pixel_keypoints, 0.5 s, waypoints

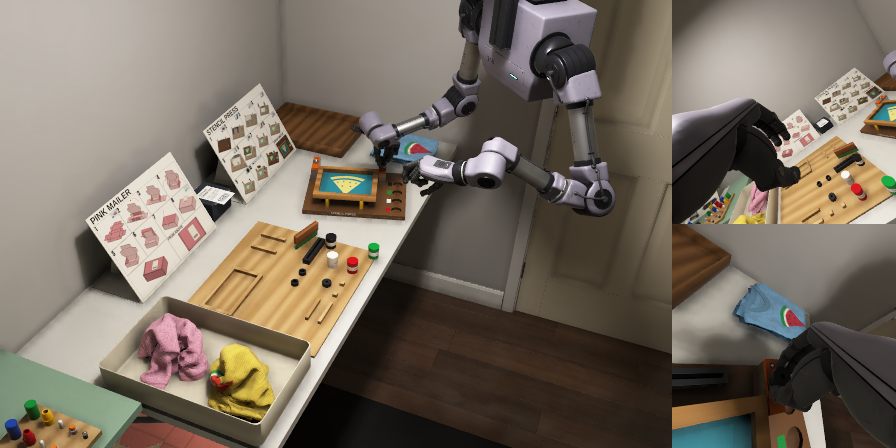R 172 -234 2620, -2 81 59, 62 -46 64, 26, tips 15 26 124, 22 67 125, 5 66 125, -12 43 56, -28 40 51. L 215 -105 1916, -48 53 70, 74 68 -1, 40, tips 15 -19 124, 23 -74 126, 5 -74 125, -11 -40 66, -27 -38 59. Base. Camera 1450, 1 -81 -59

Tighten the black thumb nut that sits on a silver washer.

R547361500541408498550399501t500495500i501505500m500506500r500498508l500498507 L605401500586451500571431500t500499500i500501500m500500500r500500500l500500500 B500500500
